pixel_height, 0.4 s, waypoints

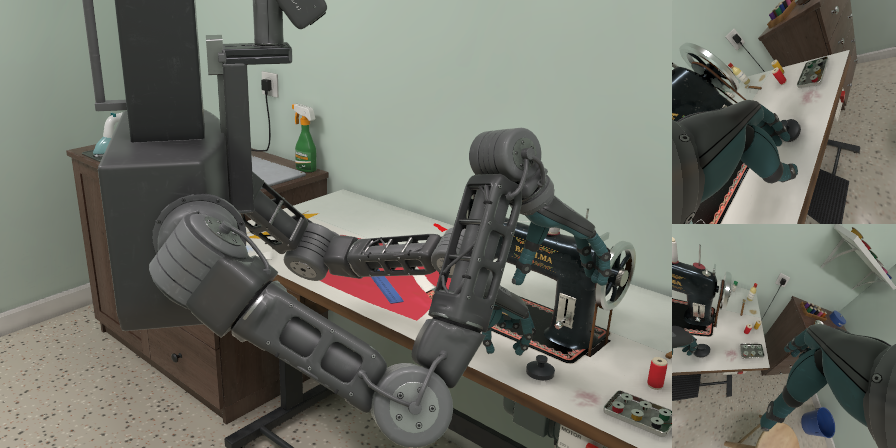R 328 474 965, 0 100 0, 99 0 17, 96, tips 15 -12 123, 21 106 124, 4 106 125, -12 107 122. L 324 742 1195, 0 100 0, -100 0 -4, 38, tips 15 -21 124, 23 -73 125, 6 -73 125, -10 -40 66. Base. Camera 801, 0 38 93, 100 0 0

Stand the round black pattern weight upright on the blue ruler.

R555274327t500500500i500500500m500500500r500500500 L544334091501475501501t500500500i500500500m500500500r500500500 B500500500
